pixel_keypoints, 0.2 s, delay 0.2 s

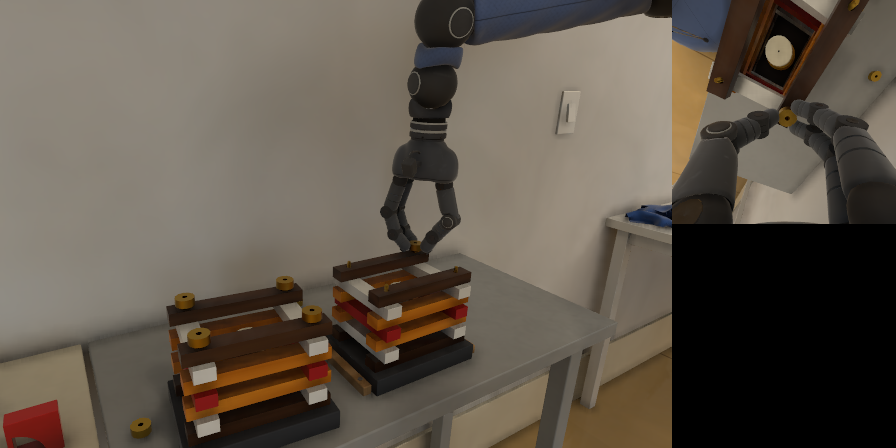R 145 28 830, -3 95 31, -83 -20 52, 13, tips 0 -17 176, 15 18 178, -15 18 178. Base. Camera 456, 2 -95 -31

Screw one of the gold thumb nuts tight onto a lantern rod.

R586422498588527490571517507t500494500i500505500m500505500 B500500500
